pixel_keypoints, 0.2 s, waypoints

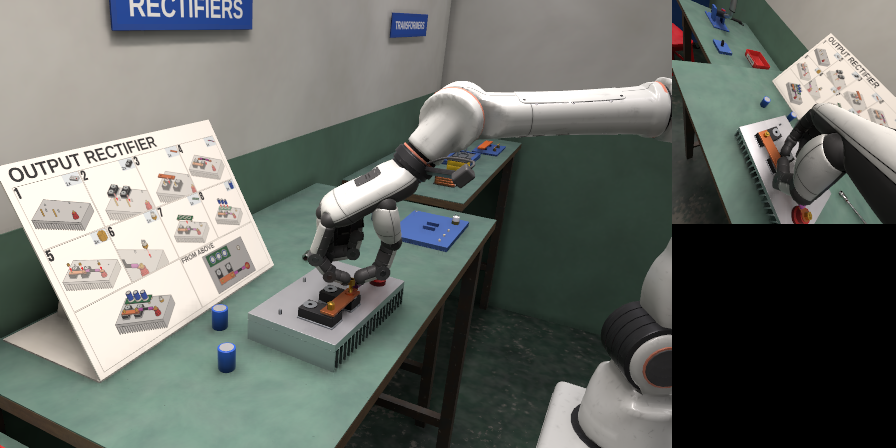R 23 91 859, -6 93 37, -99 -3 -10, 0, tips 24 53 155, 26 78 157, 9 62 96, -14 59 85, -31 57 77. Base. Camera 476, 6 -93 -36

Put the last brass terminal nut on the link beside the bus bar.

R520479500t500502499i500498499m500500500r500500500l501500500 B500500500
